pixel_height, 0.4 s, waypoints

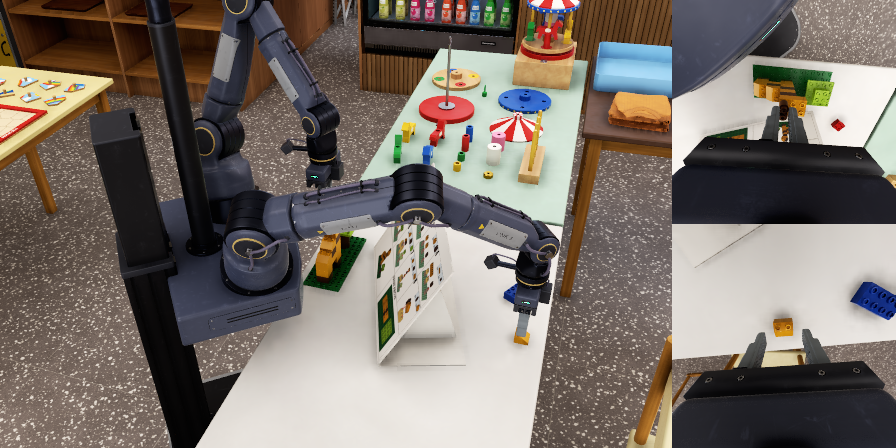R 366 1065 1089, -1 100 0, 36 0 93, 52. L -67 914 1370, 0 100 1, 35 -1 94, 12. Base. Camera 1118, -3 58 81, 100 5 0

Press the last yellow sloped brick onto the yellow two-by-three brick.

R523321053 L325202203500500500488 B500500500
